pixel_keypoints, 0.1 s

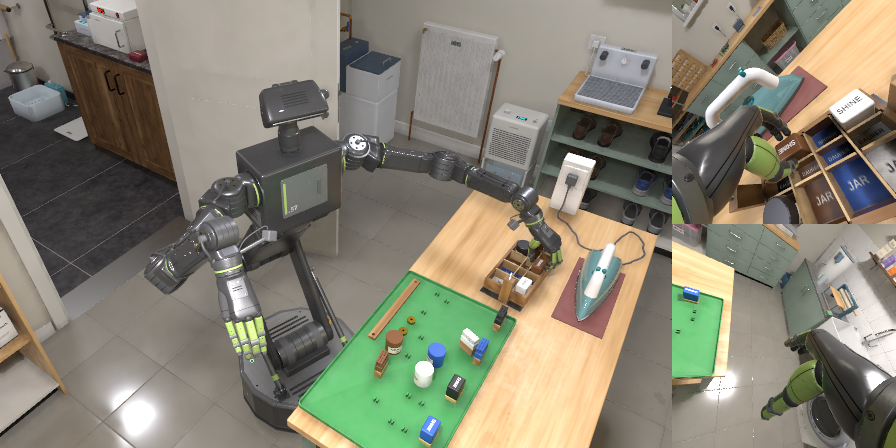R -181 227 1142, 0 77 64, 43 58 -69, 96, tips 15 -12 123, 21 106 124, 4 106 125, -13 107 122, -28 104 102. L 653 123 1702, 3 76 65, -75 -41 51, 37, tips 15 -21 124, 24 -73 125, 6 -73 125, -9 -41 64, -22 -40 57. Base. Camera 1256, 0 -77 -64

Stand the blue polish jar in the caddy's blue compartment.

R410599500407628500424686500t500500500 L712509494691544497714560491t500511500i500489500m500489500r499500501l500500502 B500500500
